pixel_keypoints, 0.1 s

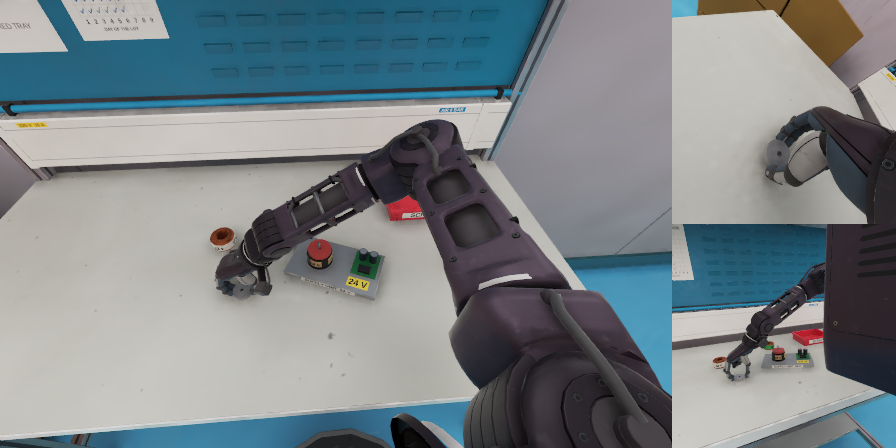R -198 137 608, 0 67 74, -99 -7 7, 33, tips 13 16 104, 20 61 105, 5 61 105, -9 36 47, -18 35 43. Base. Head -28 48. Camera 557, 0 -67 -74

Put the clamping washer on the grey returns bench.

R390546504414599504397595502t501510498i499495499m500496499r500499500l500500500 B500500500
